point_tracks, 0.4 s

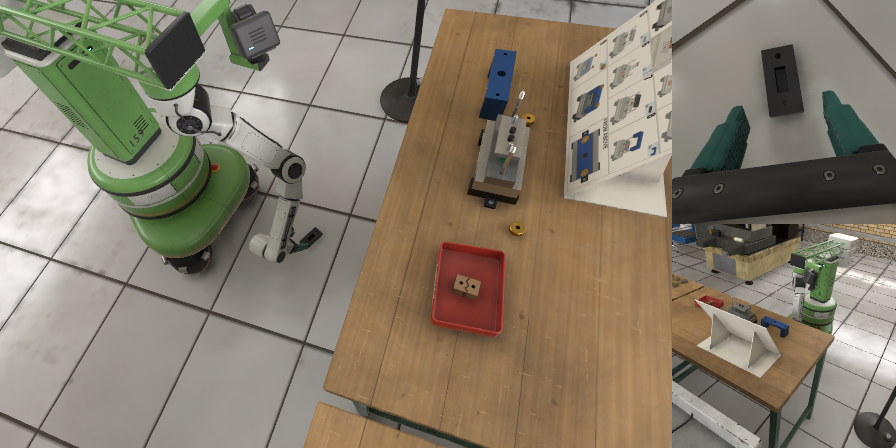R -160 69 1672, 52 -5 85, 71 59 -40, 74. Base. Camera 1561, -8 -48 -87
0: (278.8, 242.1, 1.569)
1: (289.7, 232.7, 1.690)
2: (304.6, 246.2, 1.653)
base: (0.000, 0.000, 0.000)

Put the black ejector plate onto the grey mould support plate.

0: (286.8, 241.8, 1.620)
1: (298.7, 230.4, 1.733)
2: (312.2, 242.3, 1.699)
